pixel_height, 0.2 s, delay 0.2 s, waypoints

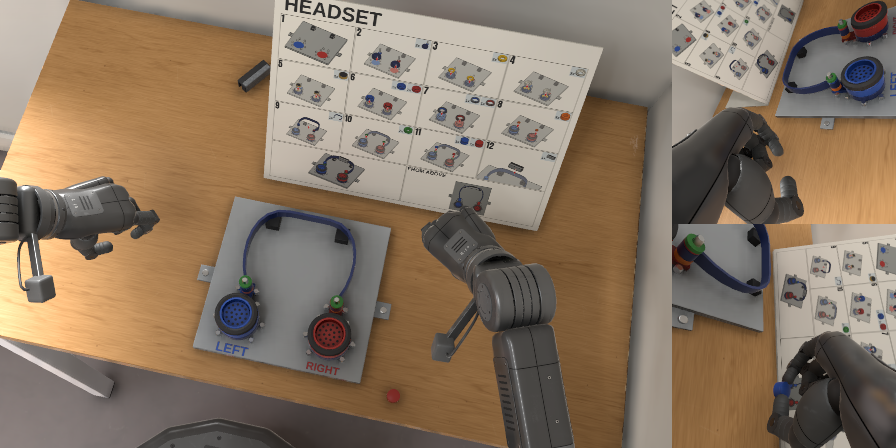R 178 1008 344, 28 93 25, -68 1 73, 5, tips 18 32 106, 18 60 108, 7 45 64, -10 42 57, -22 41 52. L -276 981 349, 0 100 0, -89 0 -46, 14, tips 18 -27 106, 17 -67 108, 6 -43 74, -10 -40 66, -22 -39 59. Base. Camera 1083, 1 93 36, 100 -1 0

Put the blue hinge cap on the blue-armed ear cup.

R415255075500480500495t500502499i501495498m500500500r500499501l500500500 L122241102500499500501t500500500i500500500m500500500r500500500l500499499 B500500500
